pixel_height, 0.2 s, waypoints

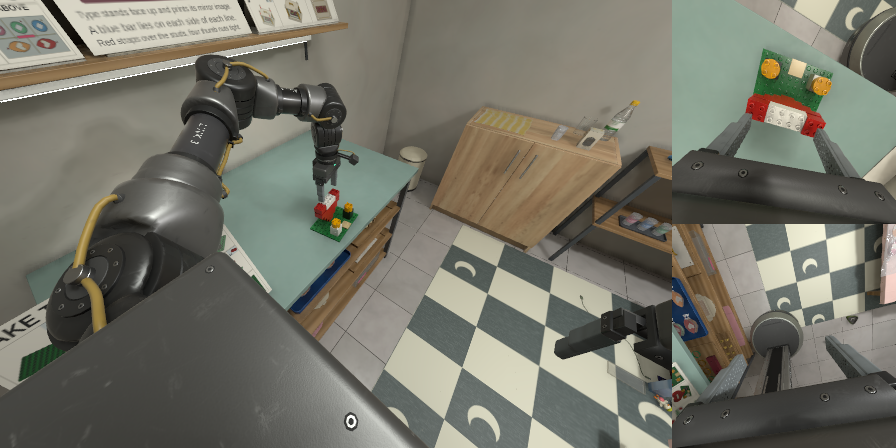R 327 295 33, 0 100 0, 77 0 -64, 110. L -22 498 617, 1 100 1, -42 1 -91, 86. Base. Head 40 47. Camera 645, 1 74 68, 100 -1 0

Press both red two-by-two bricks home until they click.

R632386350 L326191137499509501500 B500500500
